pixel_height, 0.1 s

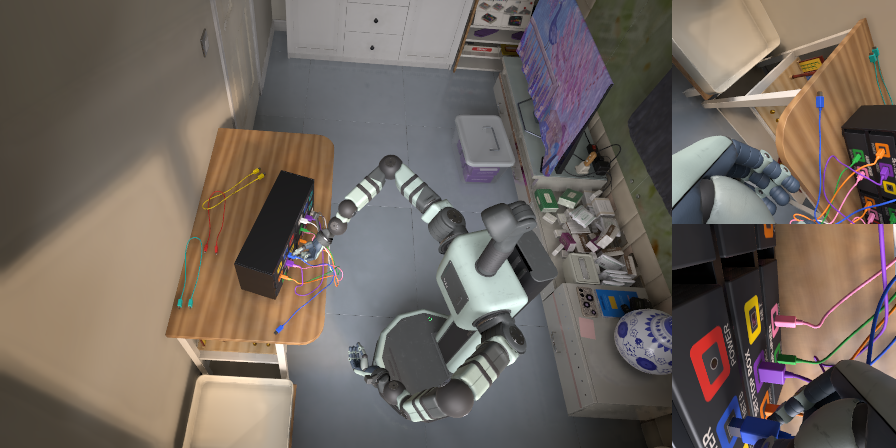R -73 1480 826, -92 7 -40, 12 99 -11, 3, tips 11 27 105, 13 49 106, 6 37 54, -8 36 48. L 146 1471 478, -30 -8 95, 49 -87 8, 24, tips 12 -21 104, 18 -58 106, 3 -57 105, -10 -58 102. Base. Camera 1658, 5 83 55, 100 -5 0

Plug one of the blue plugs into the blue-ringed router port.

R294255179500500500497t503516495i503484494m500500500r500500499 L354347187500500500499t500500500i500500500m500500500r500500500 B500500500
